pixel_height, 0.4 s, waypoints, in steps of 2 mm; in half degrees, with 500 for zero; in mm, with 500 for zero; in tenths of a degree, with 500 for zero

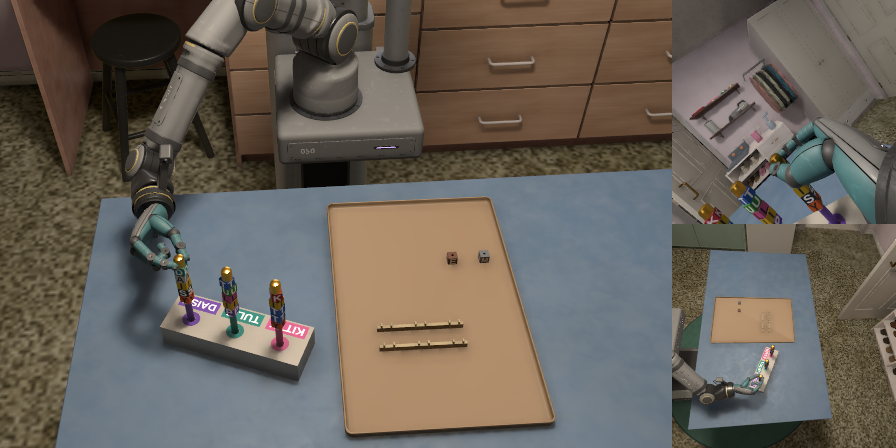R -223 839 753, 76 4 -65, -65 0 -76, 0, tips 12 31 104, 13 52 105, 6 37 58. Base. Camera 1852, 0 71 70, 100 0 0

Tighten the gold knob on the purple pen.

R177258507500511500499t505529484i507469482m500500497 B500500500
